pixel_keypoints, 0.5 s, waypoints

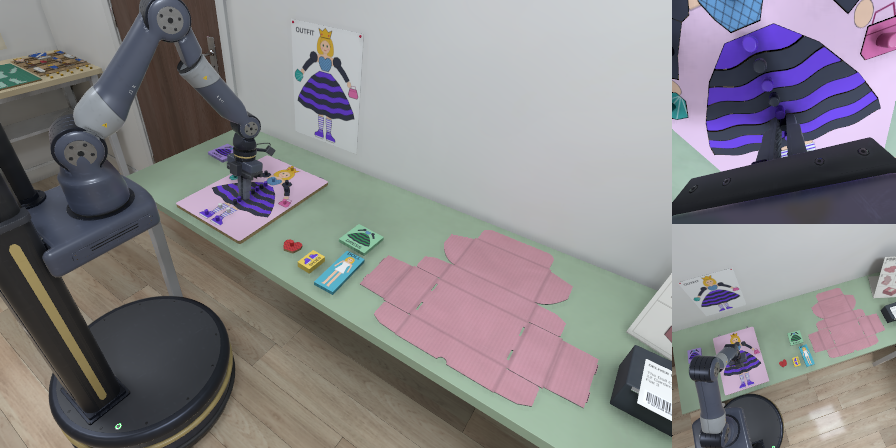R -288 -94 1307, -13 86 50, 78 40 -49, 10. Base. Camera 763, 2 -79 -61

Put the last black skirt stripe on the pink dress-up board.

R409402499404450502413459497 B500500500
